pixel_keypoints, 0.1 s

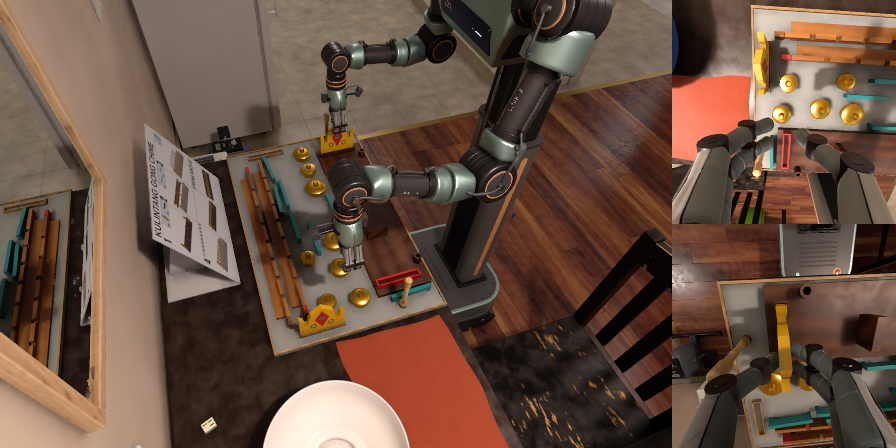R 2 -311 1443, 1 67 74, 31 70 -64, 6, tips 0 -11 145, 12 12 146, -12 12 146. L 24 74 1013, 0 63 77, -31 -74 60, 23, tips 0 21 146, 12 -19 146, -12 -19 146. Base. Camera 1800, 0 -63 -77

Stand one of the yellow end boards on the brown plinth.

R499308503499355501501359505t500520489i500484492m500484492 L510497500507538498512556502i500500500m500500500 B500500500
